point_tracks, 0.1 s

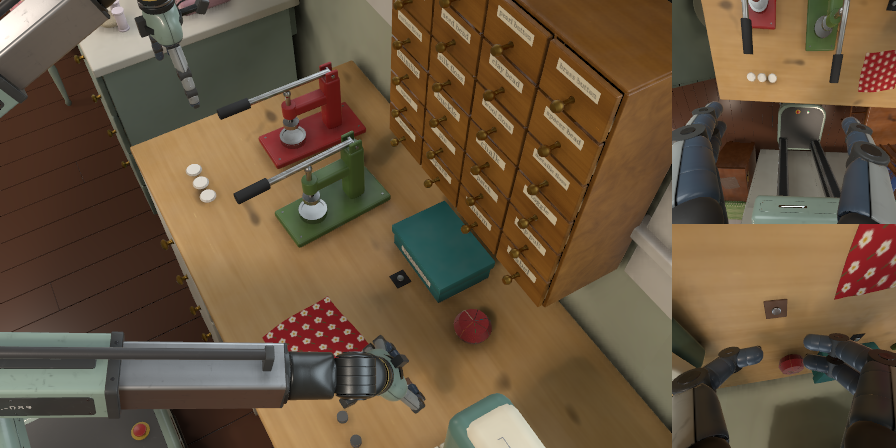R 118 264 1205, 38 19 91, -55 -74 39, 39, tips 0 -30 130, 12 27 130, -12 27 130. L -280 -266 1223, 5 60 80, 47 70 -54, 126, tips 0 75 145, 12 -74 147, -12 -74 147. Camera 1204, -5 -60 -80
0: (380.9, 374.2, 1.096)
1: (412.7, 387.9, 1.193)
2: (392.6, 360.1, 1.216)
3: (0.000, -0.030, 0.130)
4: (0.012, 0.027, 0.130)
5: (-0.012, 0.027, 0.130)
10: (160.8, 17.0, 1.127)
11: (192.3, 97.9, 1.183)
12: (163.8, 50.4, 1.263)
13: (0.000, 0.075, 0.145)
14: (0.012, -0.074, 0.147)
15: (-0.012, -0.074, 0.147)

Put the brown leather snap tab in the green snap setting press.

0: (381.3, 376.5, 1.105)
1: (413.7, 389.2, 1.202)
2: (394.0, 361.8, 1.225)
3: (0.000, -0.028, 0.129)
4: (0.012, 0.027, 0.131)
5: (-0.012, 0.027, 0.131)
10: (160.6, 17.0, 1.127)
11: (192.2, 97.9, 1.183)
12: (163.7, 50.4, 1.263)
